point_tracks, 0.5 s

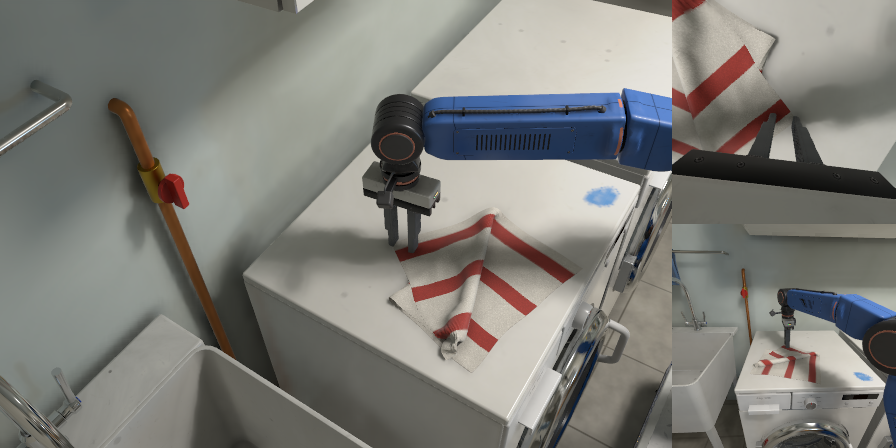R 129 33 1222, 10 68 73, -87 -30 40, 30. Camera 939, -10 -68 -73
0: (400.6, 196.0, 1.135)
1: (414.3, 244.4, 1.212)
2: (390.6, 236.3, 1.232)

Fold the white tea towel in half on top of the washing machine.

0: (406.3, 199.2, 1.132)
1: (415.4, 246.1, 1.213)
2: (399.8, 240.6, 1.226)
